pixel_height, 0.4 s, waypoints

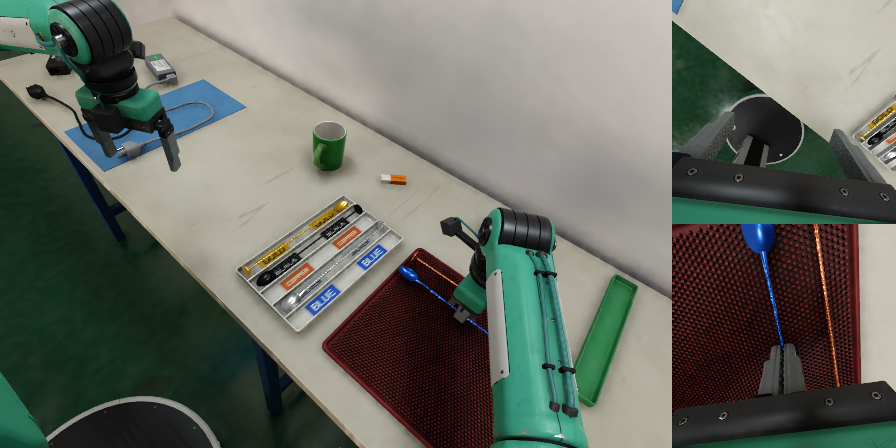R 263 578 317, -1 100 0, 70 0 71, 2. L -304 432 516, -1 100 0, 97 1 -22, 110. Camera 614, 5 75 66, 100 -7 0

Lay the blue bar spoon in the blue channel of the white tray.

R458290090499519499498 L140155182
